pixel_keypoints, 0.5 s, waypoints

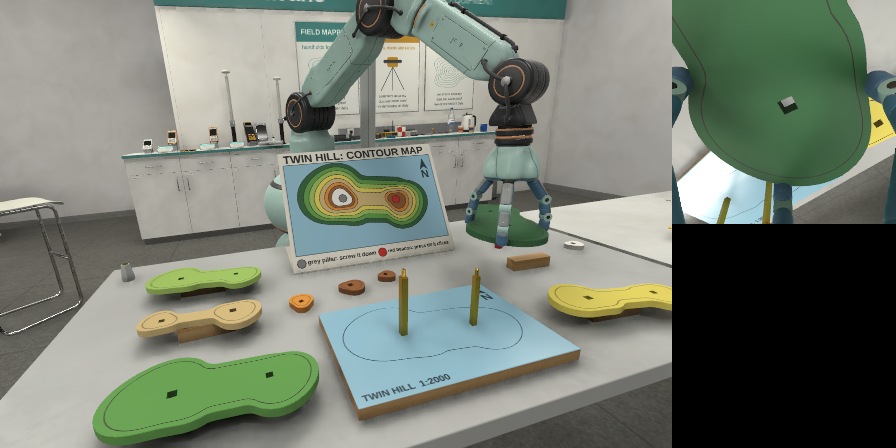R 319 4 629, 5 96 28, 51 21 -83, 131, tips 0 -79 147, 62 35 148, -61 34 148. Base. Camera 1128, -5 -96 -28

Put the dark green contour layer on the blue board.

R643394426635482437642515425t500536504i449470495m551474495
